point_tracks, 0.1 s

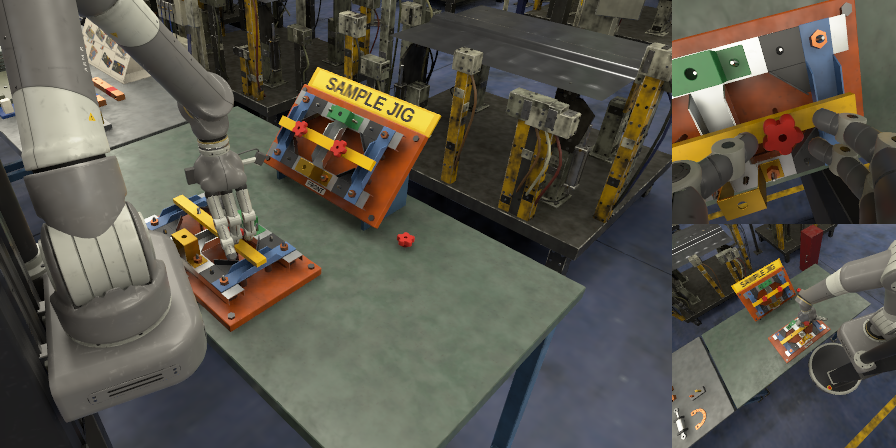R -229 8 1136, 6 87 49, 45 42 -79, 50, tips 0 -38 176, 30 36 178, 0 35 178, -30 121 160. Base. Camera 812, 1 -80 -60
0: (218.5, 175.5, 1.076)
1: (223.3, 219.9, 1.163)
2: (232.8, 233.8, 1.108)
3: (0.000, -0.038, 0.176)
4: (0.030, 0.036, 0.178)
5: (0.000, 0.035, 0.178)
6: (-0.030, 0.121, 0.160)
base: (0.000, 0.000, 0.000)

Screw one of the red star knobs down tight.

0: (216.0, 178.0, 1.069)
1: (217.6, 223.9, 1.152)
2: (240.2, 232.0, 1.114)
3: (0.000, -0.039, 0.176)
6: (-0.030, 0.126, 0.156)
